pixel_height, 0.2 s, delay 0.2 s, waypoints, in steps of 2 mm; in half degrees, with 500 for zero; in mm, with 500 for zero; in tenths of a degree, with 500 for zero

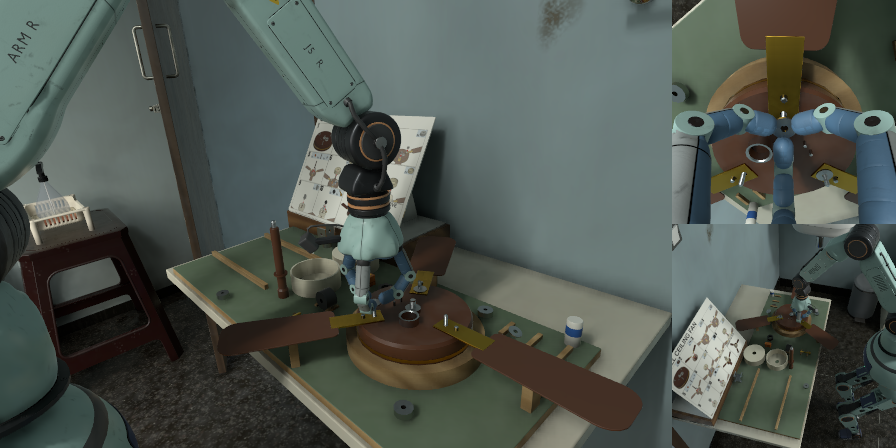R 30 341 555, 0 100 0, 35 1 94, 16, tips 0 -16 133, 14 8 133, -14 7 133. Base. Camera 1198, -3 35 94, 100 8 0

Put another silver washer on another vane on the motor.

R373308424500500500485t500503498i495498497m505498497 B501501500
